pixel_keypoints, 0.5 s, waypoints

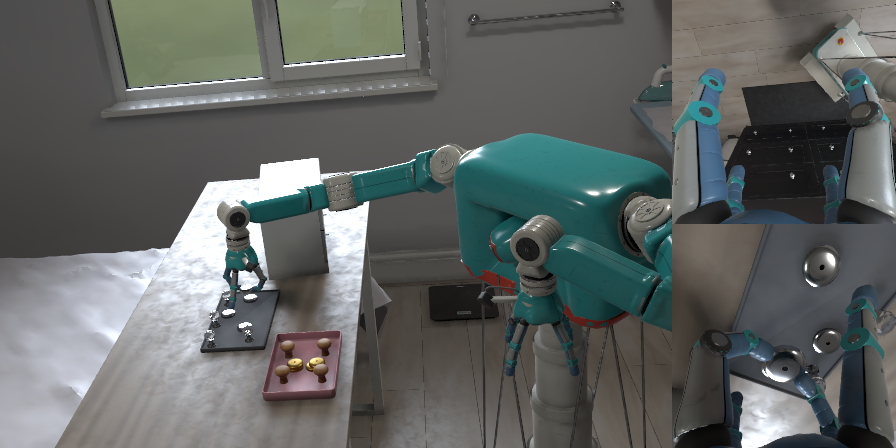R -229 171 2111, 12 91 41, -91 -6 40, 31, tips 0 -21 111, 81 0 120, 0 23 111, -75 0 121. L 352 221 1412, 12 91 40, -57 -26 78, 126, tips 0 73 123, 73 0 123, 0 -73 123, -73 0 123. Base. Camera 1065, -11 -91 -41

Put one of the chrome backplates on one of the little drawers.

R394517488403584488391579486t500513491i504500498m500479487r501500500 L700599500 B500500500
